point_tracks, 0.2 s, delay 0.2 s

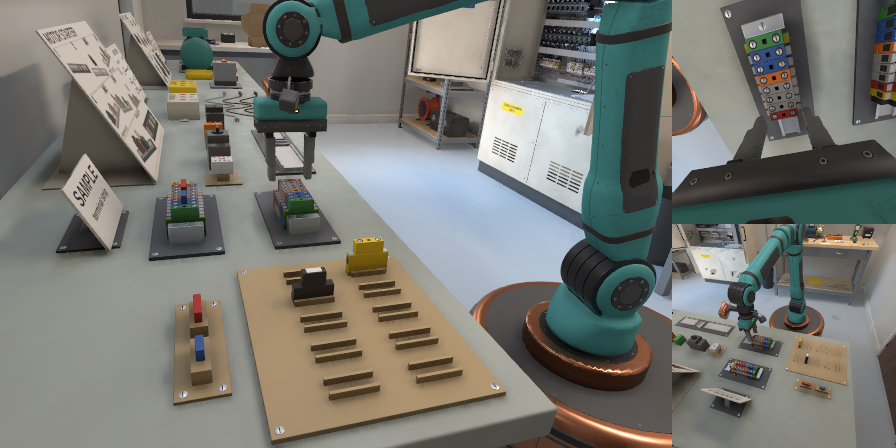R -78 -88 776, -5 91 42, -96 8 -28, 50. Camera 312, 5 -91 -42
0: (289.3, 98.4, 0.726)
1: (308.9, 170.1, 0.786)
2: (268.0, 172.0, 0.766)

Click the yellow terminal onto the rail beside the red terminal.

0: (312.8, 93.5, 0.657)
1: (332.5, 172.6, 0.716)
2: (288.1, 174.8, 0.697)
